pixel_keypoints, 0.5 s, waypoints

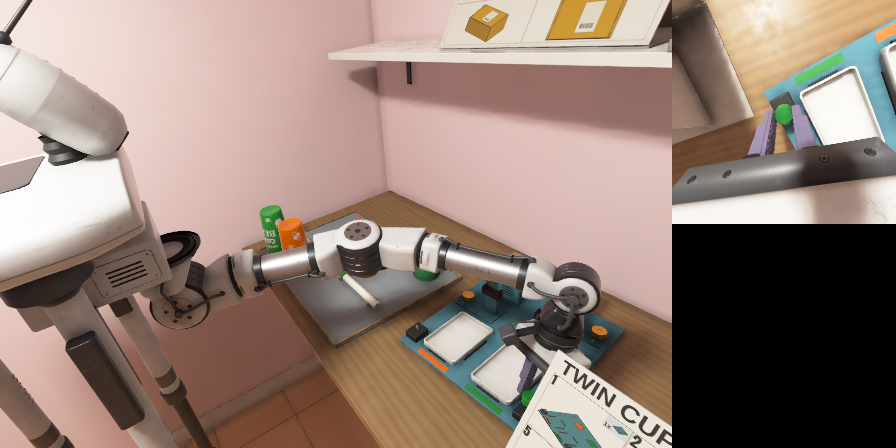R 348 302 680, -10 91 40, -34 -41 85, 22. Base. Camera 1508, -15 -87 -48

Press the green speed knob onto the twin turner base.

R714680508697764522689750494 B500501500
